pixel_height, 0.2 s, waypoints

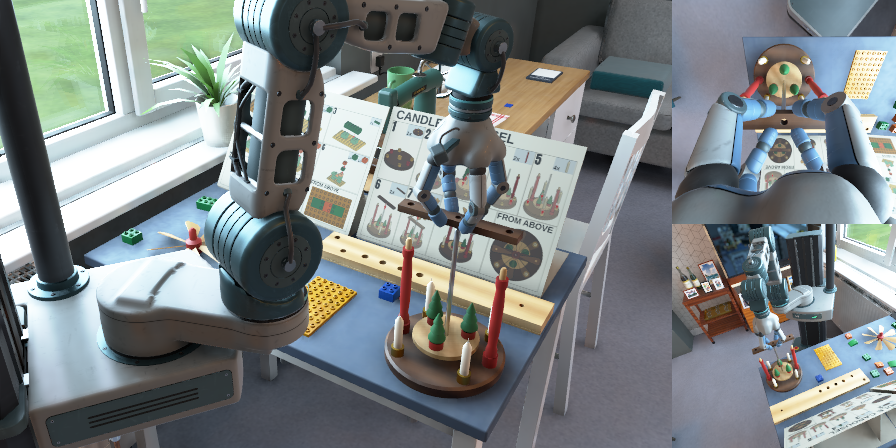R 188 478 869, 0 100 0, -21 0 98, 35, tips 0 -28 156, 28 0 156, 0 27 156, -26 0 156. Base. Camera 757, 0 50 87, 100 0 0

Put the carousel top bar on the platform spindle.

R458216276500500500485t500510496i483497493m503486494r512497495 B500500500
